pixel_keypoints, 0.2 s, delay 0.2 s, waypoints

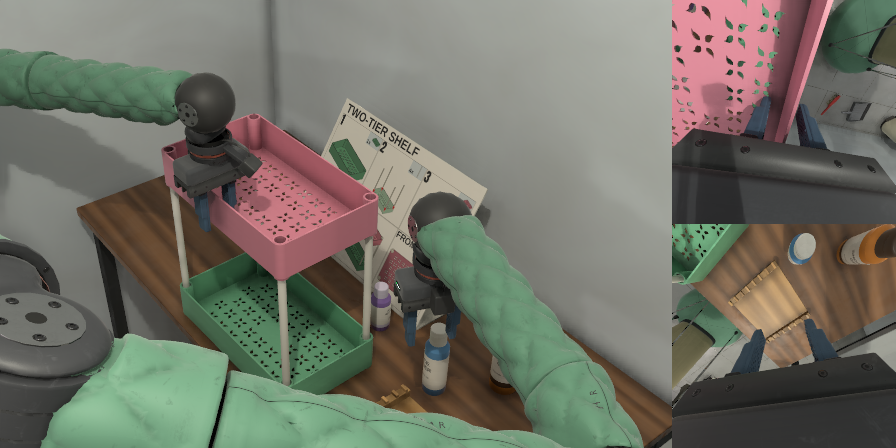R 144 166 1335, 0 80 60, 97 -15 20, 55. L -191 -10 1407, 0 80 60, -78 38 -50, 36. Base. Camera 1879, 0 -80 -60

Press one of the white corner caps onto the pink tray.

R598571500 L373374488365481489395461489 B500500500
